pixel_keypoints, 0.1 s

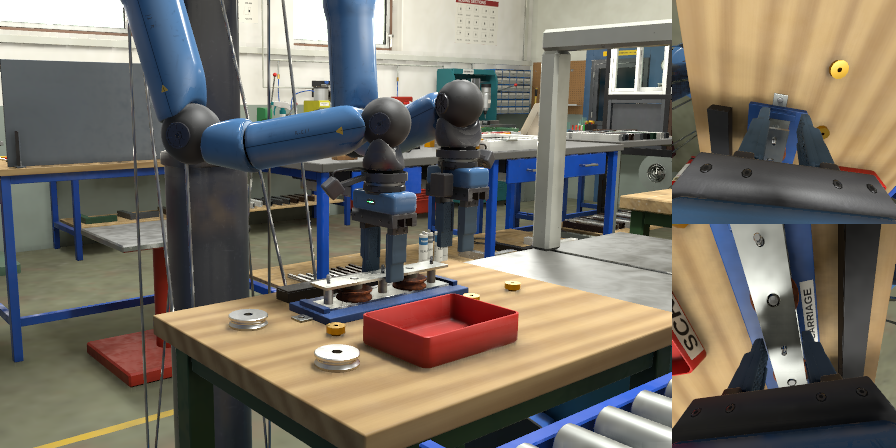R 71 71 1117, -1 99 17, -60 -14 78, 45. L 195 29 1199, -1 99 17, 61 14 -78, 36. Base. Camera 1191, 0 -99 -17

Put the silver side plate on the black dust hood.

R547451500556572506535562495 B500500500
